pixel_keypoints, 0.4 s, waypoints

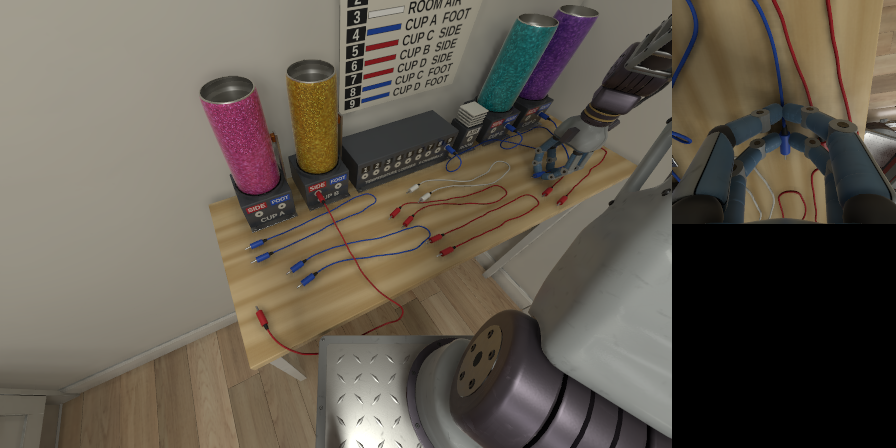R 569 -144 677, 0 57 82, 32 78 -54, 0, tips 18 -8 144, 18 6 144, -18 12 146, -18 -11 146. Base. Head 0 55. Camera 493, 0 -58 -82

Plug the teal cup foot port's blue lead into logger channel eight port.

R740338467700400469708404475t500510495i500484492m500477490r500523489 B500500501
